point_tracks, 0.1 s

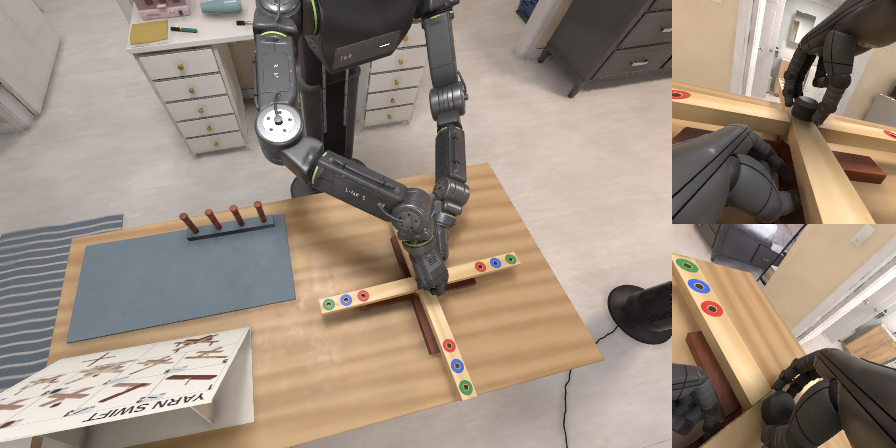R 203 122 704, -3 47 88, 58 72 -37, 34, tips 11 16 104, 22 63 105, 5 62 105, -8 33 52, -18 33 47. L 201 101 789, -73 61 31, -46 -78 42, 5, tips 13 -27 104, 13 -52 105, 5 -37 62, -8 -34 55, -18 -33 50. Base. Camera 767, 1 -48 -88
0: (441.9, 257.0, 0.599)
1: (416.4, 267.8, 0.714)
2: (432.7, 286.4, 0.694)
3: (0.011, 0.016, 0.104)
4: (0.022, 0.063, 0.105)
5: (0.005, 0.062, 0.105)
6: (-0.008, 0.033, 0.052)
7: (-0.018, 0.033, 0.047)
10: (454.2, 234.5, 0.752)
11: (411.2, 258.5, 0.794)
12: (416.9, 266.8, 0.783)
13: (0.013, -0.027, 0.104)
14: (0.013, -0.052, 0.105)
15: (0.005, -0.037, 0.062)
16: (-0.008, -0.034, 0.055)
17: (-0.018, -0.033, 0.050)
base: (0.000, 0.000, 0.000)

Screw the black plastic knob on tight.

0: (440.9, 257.4, 0.596)
1: (414.6, 269.5, 0.711)
2: (435.2, 286.5, 0.692)
3: (0.013, 0.015, 0.104)
4: (0.020, 0.064, 0.105)
5: (0.004, 0.064, 0.105)
6: (-0.008, 0.033, 0.054)
7: (-0.018, 0.033, 0.048)
10: (453.6, 235.2, 0.755)
11: (410.7, 258.9, 0.798)
12: (416.5, 267.4, 0.787)
13: (0.007, -0.027, 0.104)
14: (0.013, -0.053, 0.106)
16: (-0.008, -0.034, 0.056)
